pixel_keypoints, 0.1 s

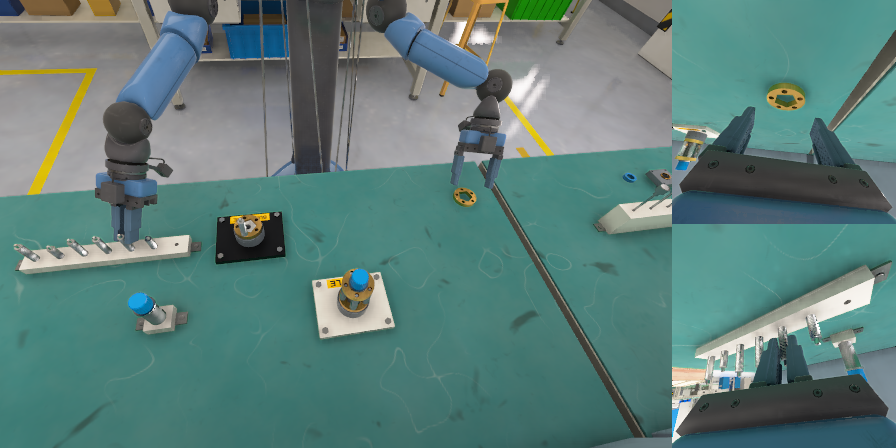R -429 23 644, -19 94 27, 97 22 -7, 13. L 347 -108 803, -9 94 31, 100 9 2, 78. Camera 629, 7 -57 -82

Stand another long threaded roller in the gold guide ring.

R290420486284505486296509487 L645363500
